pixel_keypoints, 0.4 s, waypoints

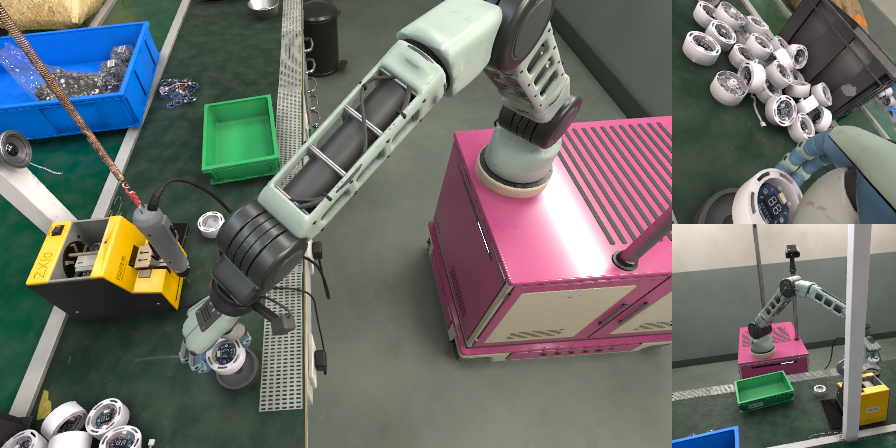R -164 188 558, 4 60 80, -88 40 -25, 46, tips 13 10 104, 20 69 105, 5 68 105, -8 35 48, -18 34 44. Camera 638, -4 -60 -80

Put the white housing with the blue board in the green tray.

R436496582464555563434573575t500519497i499489499m500490498r499501499l500501499
